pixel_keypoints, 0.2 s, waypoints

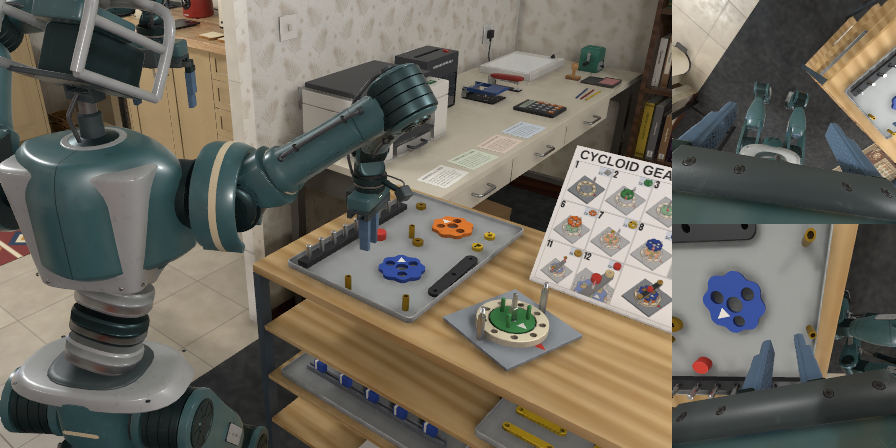R 68 34 1358, 1 88 47, -45 42 -79, 26. L -353 -256 1350, 1 88 47, 98 8 -17, 110. Base. Camera 780, -1 -88 -47

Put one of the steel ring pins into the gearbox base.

R505437524510507523502522522 L321226500358316500300312500 B500500500
